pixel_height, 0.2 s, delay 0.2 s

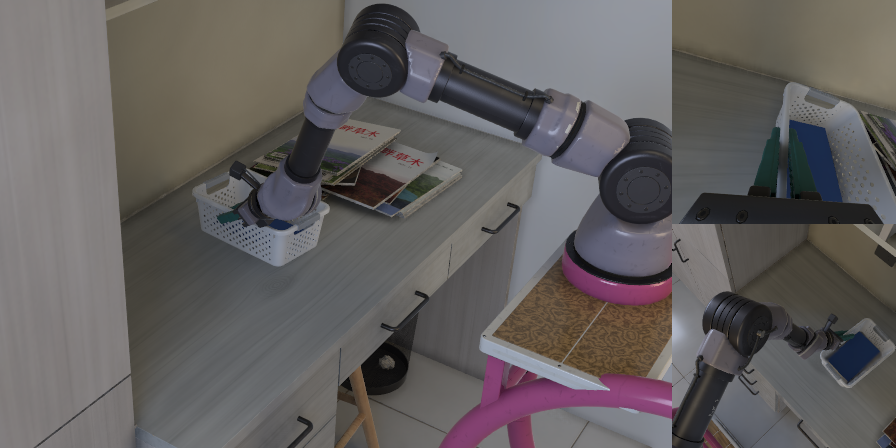R -165 1093 1804, -53 58 61, 59 -27 76, 10. Camera 1199, 2 52 85, 100 -5 0

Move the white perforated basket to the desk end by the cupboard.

R225212114501500499490
